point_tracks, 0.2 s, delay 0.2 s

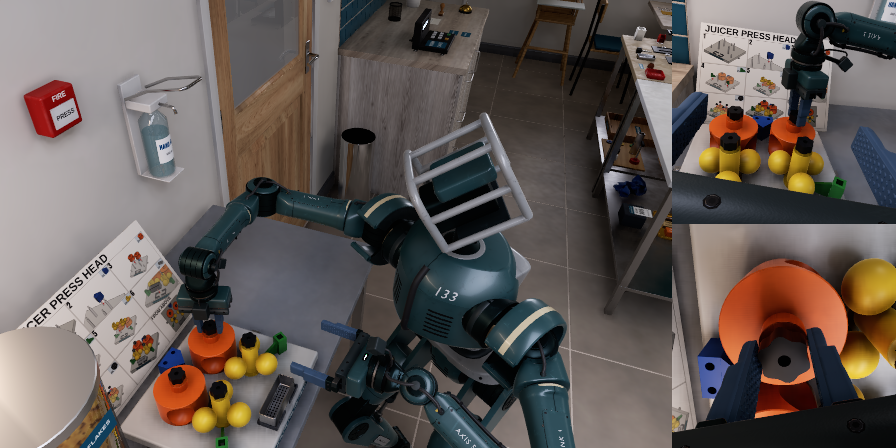R -295 242 1192, -3 77 64, 100 5 -1, 35. L -43 231 957, -90 -25 36, 44 -48 76, 110. Base. Camera 1078, 4 -78 -62
0: (202.4, 291.0, 1.115)
1: (197.6, 325.4, 1.192)
2: (220.9, 326.6, 1.192)
10: (370.9, 367.8, 0.914)
11: (327.4, 323.8, 1.007)
12: (294.9, 369.8, 0.908)
base: (0.000, 0.000, 0.000)

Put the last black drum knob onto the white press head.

0: (202.3, 291.9, 1.115)
1: (194.8, 325.7, 1.192)
2: (223.1, 327.3, 1.192)
10: (370.8, 368.0, 0.914)
11: (327.3, 323.9, 1.007)
12: (294.7, 370.0, 0.908)
